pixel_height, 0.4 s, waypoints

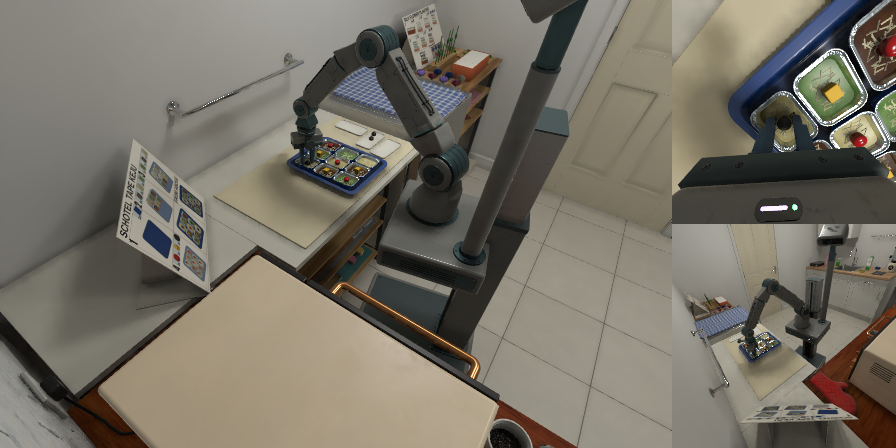R -82 831 1227, 0 100 1, 94 -1 35, 25. Base. Camera 872, 2 69 73, 100 -3 0

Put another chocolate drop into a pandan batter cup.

R315145090500500500509 B500500500
